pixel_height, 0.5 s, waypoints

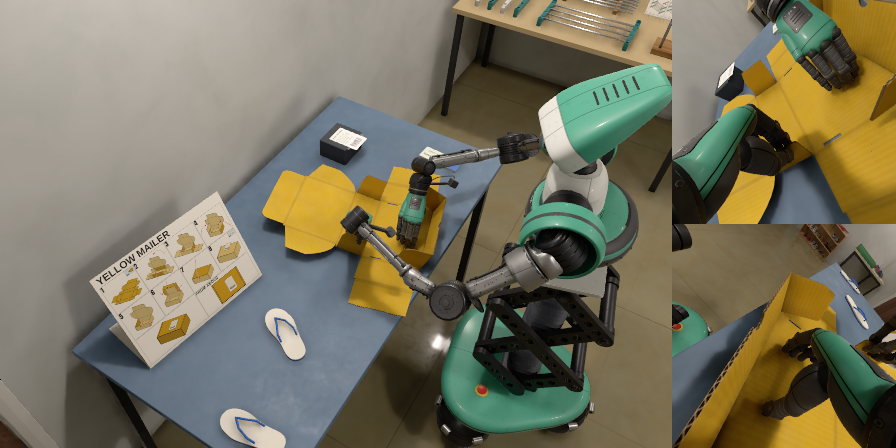R 256 1446 1268, -1 100 -1, -29 -1 -96, 80, tips 15 -1 125, 21 94 125, 4 94 125, -12 95 122, -28 96 106. L 78 1383 1188, -11 99 2, -29 -1 -96, 0, tips 15 -40 124, 21 -52 125, 4 -53 125, -13 -53 122, -29 -52 110. Base. Camera 1462, 0 74 67, 100 0 0

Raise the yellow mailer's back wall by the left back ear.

R413234005501500499499t495505500i500500500m501509501r500500500 L368241077513499541500t504471485i499513494m501508496r501505498l501502499 B500500500
